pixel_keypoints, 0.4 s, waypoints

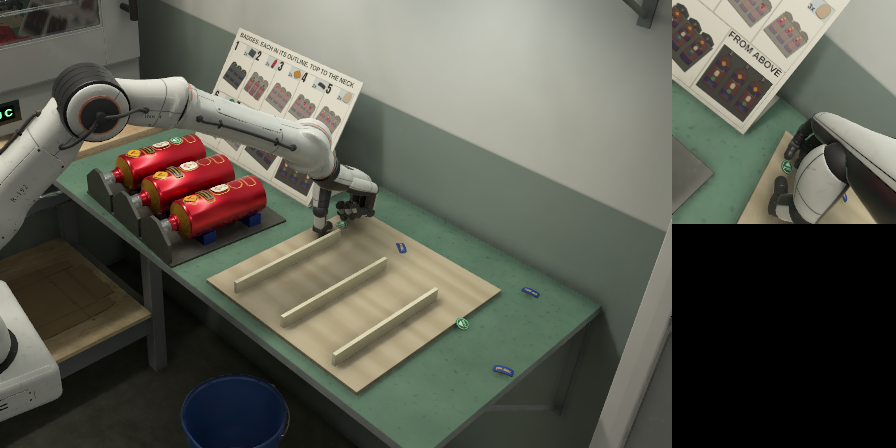R 1 6 1713, -6 83 56, 64 -40 65, 18, tips 24 39 155, 24 95 156, 9 62 105, -14 57 93, -30 56 84. Base. Camera 949, 7 -83 -55

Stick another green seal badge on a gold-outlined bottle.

R502432501493509499506496502t500499500i500502500m500500500r500500500l501500499 B500500500
